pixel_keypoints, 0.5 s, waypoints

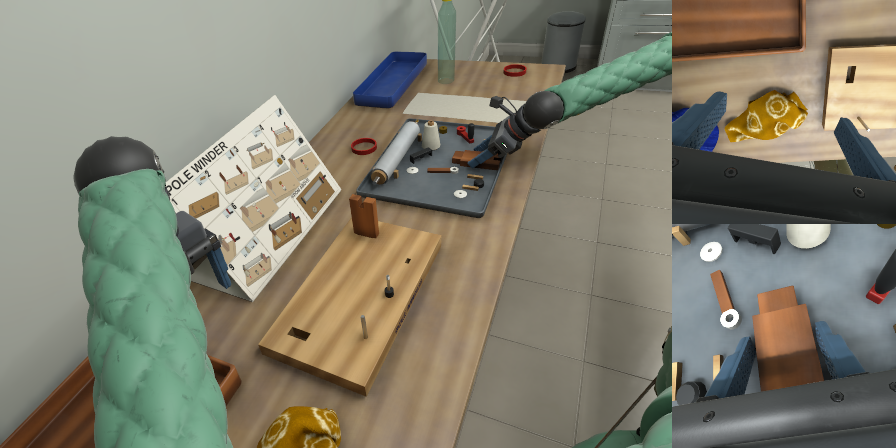R 380 -184 1261, -54 42 73, 42 -62 66, 62. L -201 110 630, 14 76 63, 68 -53 50, 110. Base. Camera 732, -13 -76 -63

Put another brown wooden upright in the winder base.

R673361501636404512640392490 L316519499 B500500500
